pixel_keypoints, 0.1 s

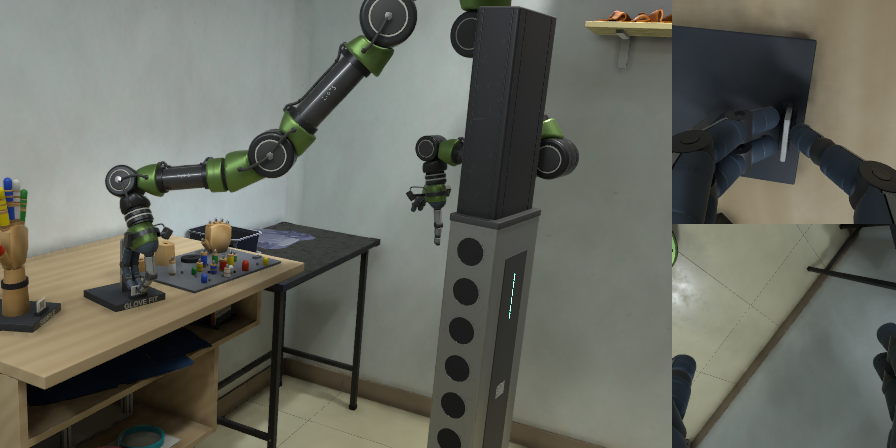R 270 -2 1990, -10 73 67, -31 -66 68, 126, tips 0 -75 146, 12 74 147, -12 74 147. L -453 140 1544, -15 95 29, 76 30 -59, 8, tips 0 13 145, 12 -12 147, -12 -12 147. Base. Camera 552, 7 -97 -22

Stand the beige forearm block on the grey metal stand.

R597451500i500500500m500500500 L314504505314582504306573506t500500500i500499500m500500500 B500500500
